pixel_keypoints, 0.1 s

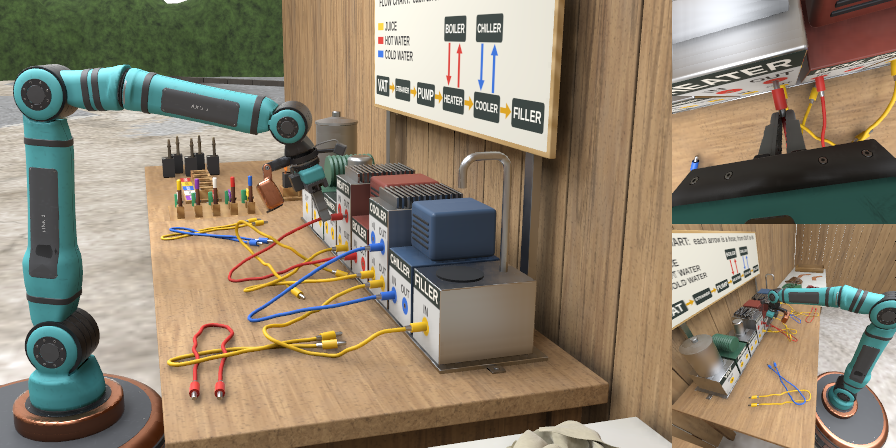R -27 -21 1739, 32 90 30, 25 23 -94, 8. Base. Camera 536, -1 -97 -24

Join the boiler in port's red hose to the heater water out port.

R473413501490483499492486503 B500500500
